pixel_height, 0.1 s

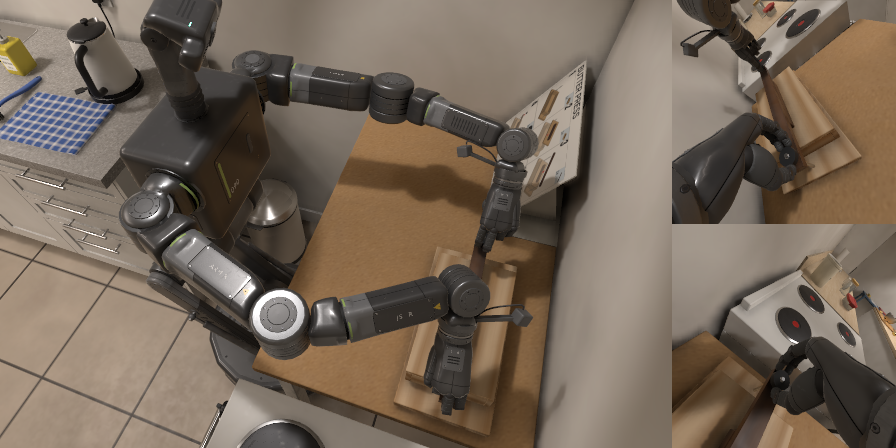R 158 900 253, 0 100 -1, -22 0 -98, 26, tips 16 27 124, 25 67 125, 6 69 125, -10 43 56, -22 42 51. L 280 898 591, 0 100 1, 31 -1 95, 26, tips 14 -26 124, 24 -67 125, 6 -68 125, -10 -43 56, -22 -42 51. Base. Camera 1045, -5 81 58, 100 6 0

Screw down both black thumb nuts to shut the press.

R449388146500474500503t500498500i500502500m500502500r500500499l501500500 L483235147501473499502t500501500i500498500m500498500r500501500l501500500 B500500500
